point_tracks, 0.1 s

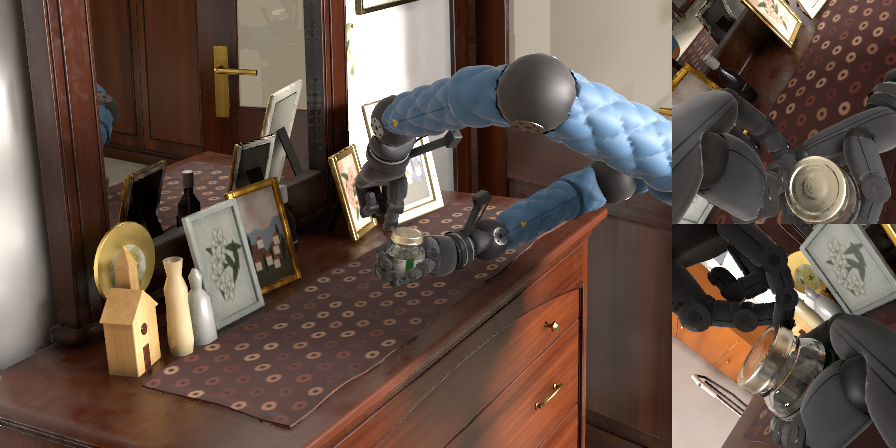R 99 70 1717, -28 34 -90, -96 -6 27, 15, tips 10 29 119, 25 66 122, 6 55 119, -14 43 56. L 86 10 1745, 10 95 28, 33 23 -91, 0, tips 16 -54 112, 24 -55 119, 6 -45 63, -14 -43 56. Camera 688, -5 -95 -30
0: (415.9, 241.1, 1.825)
1: (410.5, 269.5, 1.713)
2: (388.5, 267.9, 1.722)
3: (0.010, 0.029, 0.119)
4: (0.025, 0.066, 0.122)
5: (0.006, 0.055, 0.119)
6: (-0.014, 0.043, 0.056)
10: (383.3, 154.5, 1.712)
11: (392.7, 230.9, 1.736)
12: (387.8, 227.8, 1.754)
13: (0.016, -0.054, 0.112)
14: (0.024, -0.055, 0.119)
15: (0.006, -0.045, 0.063)
16: (-0.014, -0.043, 0.056)

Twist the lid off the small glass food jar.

0: (414.5, 239.7, 1.833)
1: (404.4, 267.0, 1.722)
2: (391.6, 266.4, 1.728)
3: (0.023, 0.073, 0.097)
4: (0.025, 0.058, 0.121)
5: (0.006, 0.038, 0.111)
6: (-0.013, 0.043, 0.056)
10: (385.4, 155.9, 1.711)
11: (396.0, 232.3, 1.734)
12: (391.1, 229.4, 1.753)
13: (0.022, -0.072, 0.102)
14: (0.021, -0.018, 0.095)
16: (-0.013, -0.043, 0.056)
